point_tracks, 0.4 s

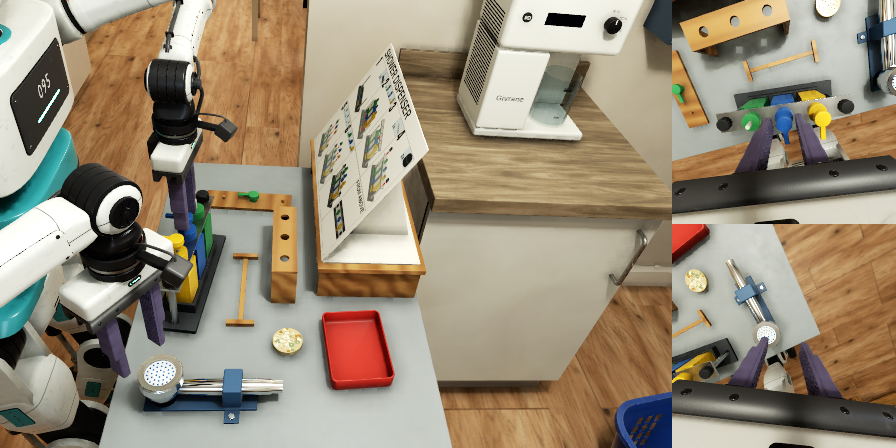R -264 169 722, -10 75 65, -52 52 -68, 50. L -269 -16 965, -10 75 65, -6 65 -76, 36. Base. Camera 1638, 10 -75 -65
0: (123.0, 288.9, 0.644)
1: (157.0, 331.9, 0.746)
2: (116.6, 367.8, 0.698)
10: (178.5, 158.2, 0.887)
11: (180.0, 224.1, 0.944)
12: (188.6, 204.1, 0.986)
base: (0.000, 0.000, 0.000)

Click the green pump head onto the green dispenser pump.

0: (123.3, 289.1, 0.644)
1: (156.9, 332.1, 0.746)
2: (116.5, 367.9, 0.698)
10: (180.6, 139.6, 0.875)
11: (181.9, 207.3, 0.932)
12: (190.5, 187.8, 0.975)
